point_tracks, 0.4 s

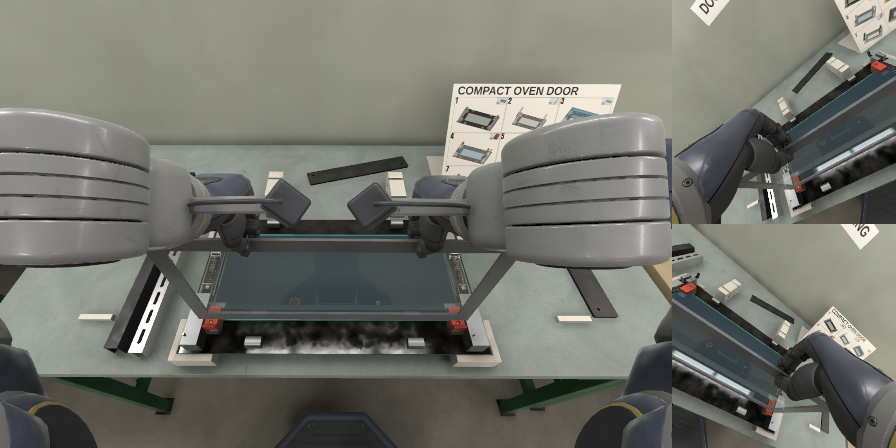R 111 26 388, 1 62 78, 0 -78 62, 0, tips 15 39 124, 22 52 125, 6 52 125, -10 43 56, -22 41 51. L -117 24 386, 1 62 78, -1 78 -62, 0, tips 15 -40 125, 23 -53 125, 6 -53 126, -10 -43 56, -22 -41 51. Base. Head 0 51. Camera 1454, 0 -62 -78
0: (447.0, 173.6, 0.295)
1: (421.9, 249.7, 0.382)
2: (419.2, 237.0, 0.395)
3: (0.015, 0.039, 0.124)
4: (0.022, 0.052, 0.125)
5: (0.006, 0.052, 0.125)
6: (-0.010, 0.043, 0.056)
7: (-0.022, 0.041, 0.051)
10: (214.4, 171.5, 0.292)
11: (242.7, 248.4, 0.380)
12: (245.8, 235.6, 0.392)
13: (0.015, -0.040, 0.125)
14: (0.023, -0.053, 0.125)
15: (0.006, -0.053, 0.126)
16: (-0.010, -0.043, 0.056)
17: (-0.022, -0.041, 0.051)
base: (0.000, 0.000, 0.000)
head: (-0.001, 0.895)

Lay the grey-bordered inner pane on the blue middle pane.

0: (444.7, 175.3, 0.301)
1: (420.6, 250.2, 0.388)
2: (418.0, 237.5, 0.401)
3: (0.016, 0.070, 0.108)
4: (0.020, 0.039, 0.119)
5: (0.005, 0.035, 0.114)
6: (-0.011, 0.043, 0.056)
7: (-0.021, 0.041, 0.051)
10: (217.9, 174.1, 0.301)
11: (244.8, 249.0, 0.388)
12: (247.7, 236.4, 0.401)
13: (0.020, -0.075, 0.106)
14: (0.020, -0.038, 0.117)
15: (0.004, -0.035, 0.115)
16: (-0.011, -0.043, 0.055)
17: (-0.021, -0.041, 0.051)
